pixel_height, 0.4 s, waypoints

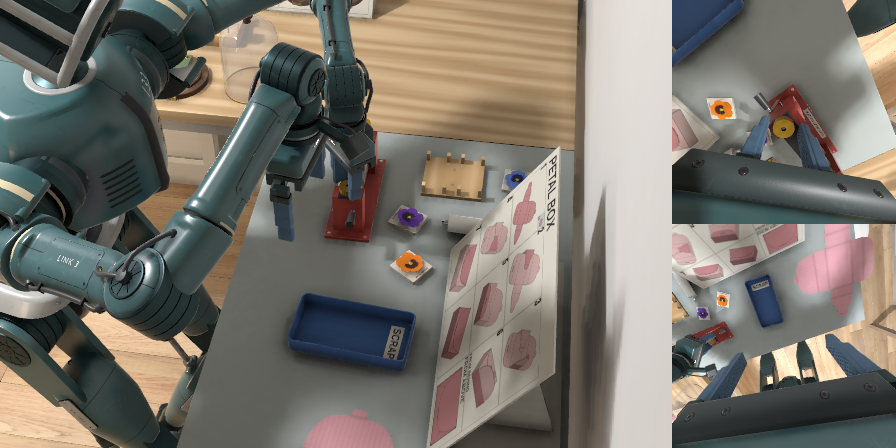R -69 938 930, 0 100 0, -31 0 -95, 110. L -12 1186 1212, 1 100 0, -52 1 85, 40. Base. Camera 1305, -2 73 69, 100 3 0

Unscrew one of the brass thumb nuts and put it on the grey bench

R301199367 L346185114500500500500 B500500500
